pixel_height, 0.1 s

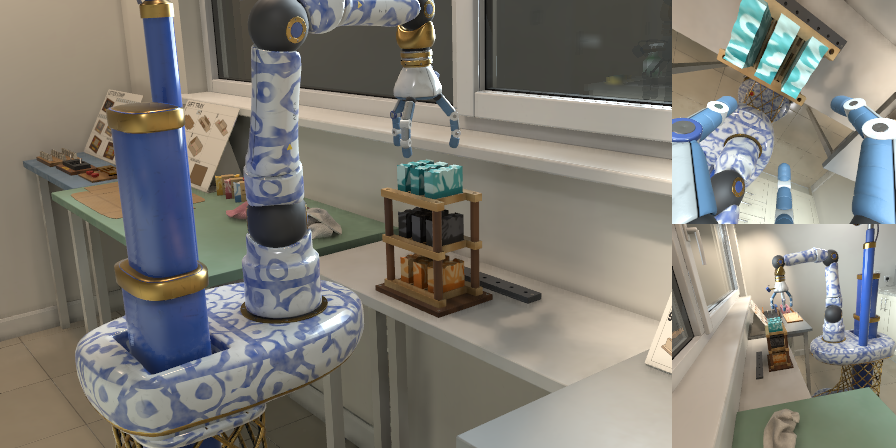R 147 282 1533, 1 100 1, 56 0 -83, 116, tips 0 -66 146, 57 33 147, -57 33 146. Base. Camera 627, -1 27 96, 100 5 0

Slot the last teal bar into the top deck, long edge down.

R420145344499500501499t500500500i499500500m500501500 B500500500
